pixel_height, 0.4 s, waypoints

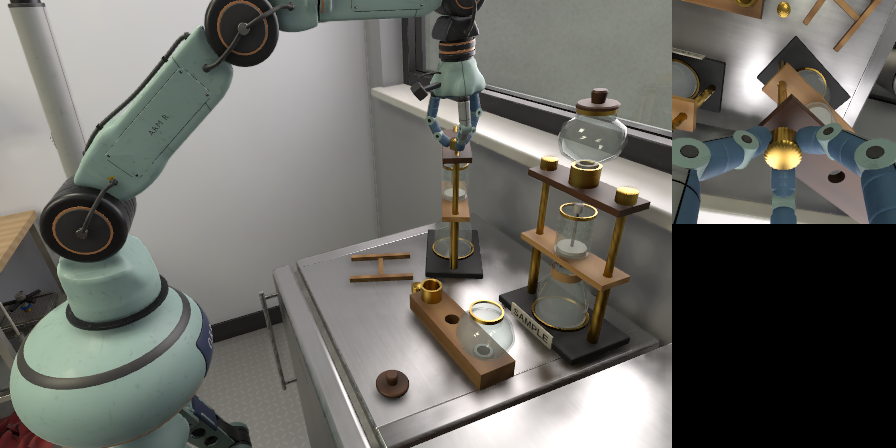R 200 278 790, 4 100 4, -5 -3 100, 20, tips 0 -18 146, 16 9 146, -16 9 146. Base. Camera 589, -5 48 88, 99 11 0

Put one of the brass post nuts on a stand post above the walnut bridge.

R456144300499500500485t500510496i490494495m510493495 B500500500
